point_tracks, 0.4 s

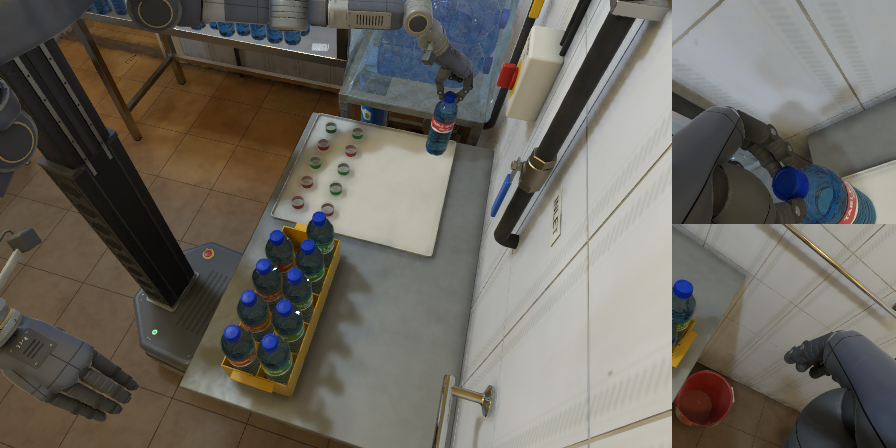R -341 208 632, 0 56 83, 92 33 -23, 96, tips 15 -12 123, 21 106 124, 4 106 125, -13 107 122, -28 104 102. L 298 -336 1173, 0 57 82, -100 -8 6, 21, tips 15 -28 124, 24 -65 126, 6 -64 125, -10 -40 61, -21 -40 54. Base. Camera 995, -1 -56 -83
0: (47.6, 341.5, 0.532)
1: (61.3, 354.1, 0.645)
2: (126.6, 387.5, 0.618)
3: (0.015, -0.012, 0.123)
4: (0.021, 0.106, 0.124)
5: (0.004, 0.106, 0.125)
6: (-0.013, 0.107, 0.122)
7: (-0.028, 0.104, 0.102)
10: (459.3, 54.6, 1.074)
11: (441.0, 94.3, 1.174)
12: (457.0, 95.2, 1.171)
13: (0.015, -0.028, 0.124)
14: (0.024, -0.065, 0.126)
15: (0.006, -0.064, 0.125)
16: (-0.010, -0.040, 0.061)
17: (-0.021, -0.040, 0.054)
base: (0.000, 0.000, 0.000)

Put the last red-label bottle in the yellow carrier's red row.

0: (46.8, 341.4, 0.532)
1: (60.7, 354.1, 0.645)
2: (125.9, 387.4, 0.618)
10: (461.5, 31.5, 1.014)
11: (445.3, 75.5, 1.114)
12: (455.9, 76.2, 1.112)
13: (0.020, -0.062, 0.110)
14: (0.021, -0.044, 0.118)
15: (0.005, -0.049, 0.118)
16: (-0.010, -0.040, 0.057)
17: (-0.021, -0.041, 0.051)
